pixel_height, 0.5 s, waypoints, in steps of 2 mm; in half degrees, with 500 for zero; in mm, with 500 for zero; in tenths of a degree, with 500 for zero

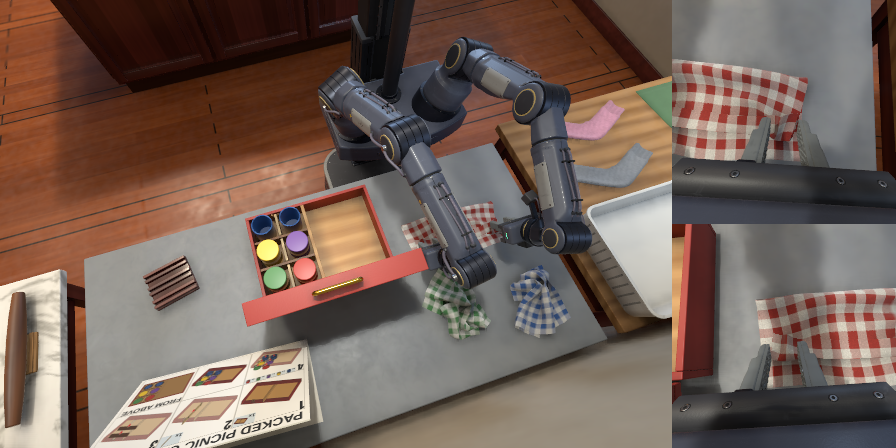R 238 877 297, -16 84 52, 95 0 30, 30. L 442 873 356, -15 85 50, 95 0 30, 30. Base. Camera 1730, -2 93 38, 100 2 0

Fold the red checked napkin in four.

R444192482441500482530 L529154500447538495570 B500500500
